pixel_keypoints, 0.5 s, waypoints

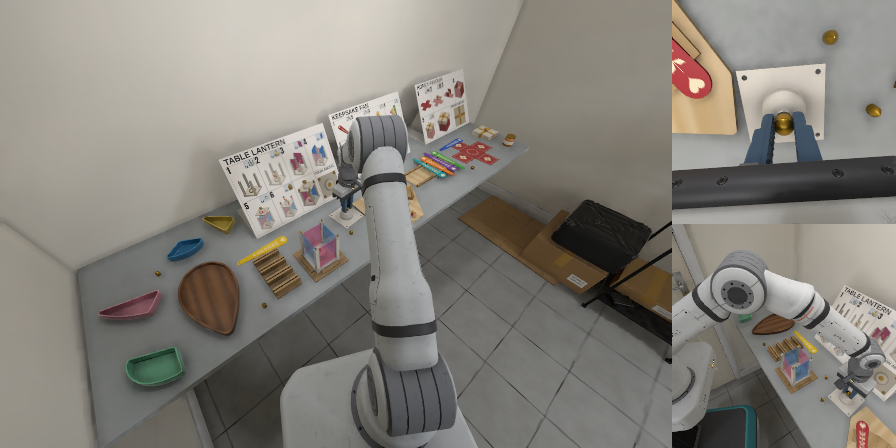R 42 -65 996, 0 68 73, -70 52 -49, 19. Base. Head -14 47. Camera 736, 0 -68 -73

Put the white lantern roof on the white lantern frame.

R511403412512444418506448424
